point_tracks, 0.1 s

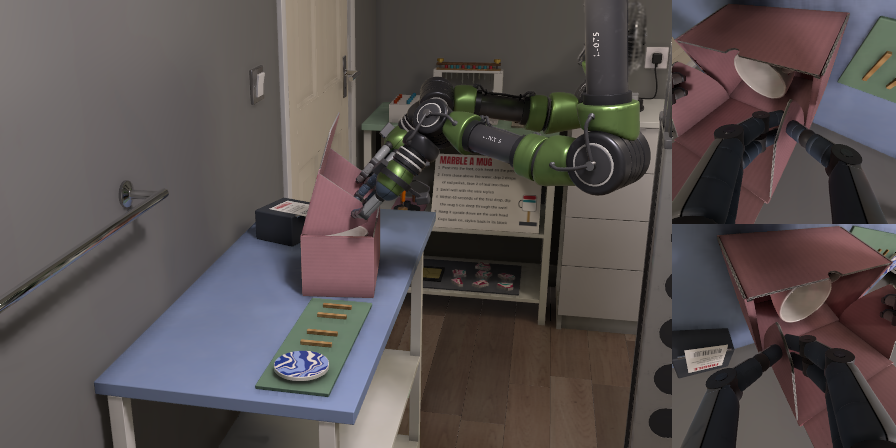R 64 -94 1839, -65 75 -9, 7 -6 -100, 0, tips 0 -10 144, 12 6 146, -12 9 146. L 44 -30 1659, -56 49 66, -26 65 -71, 0, tips 0 10 144, 12 -6 146, -12 -8 146. Base. Camera 702, -2 -94 -33
0: (399.4, 139.3, 1.850)
1: (363.6, 180.6, 1.849)
2: (364.6, 179.6, 1.829)
3: (0.000, -0.010, 0.144)
4: (0.012, 0.006, 0.146)
5: (-0.012, 0.009, 0.146)
10: (394.4, 175.7, 1.580)
11: (356.1, 211.2, 1.652)
12: (358.6, 204.7, 1.666)
13: (0.000, 0.010, 0.144)
14: (0.012, -0.006, 0.146)
15: (-0.012, -0.008, 0.146)
base: (0.000, 0.000, 0.000)

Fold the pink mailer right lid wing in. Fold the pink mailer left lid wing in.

0: (409.6, 157.3, 1.866)
1: (367.0, 190.6, 1.860)
2: (368.8, 190.2, 1.841)
3: (0.000, -0.005, 0.142)
4: (0.012, -0.003, 0.142)
5: (-0.012, 0.007, 0.146)
10: (406.6, 197.3, 1.586)
11: (360.1, 223.1, 1.655)
12: (363.5, 217.0, 1.670)
13: (0.000, 0.007, 0.142)
14: (0.012, 0.002, 0.142)
15: (-0.012, -0.005, 0.145)
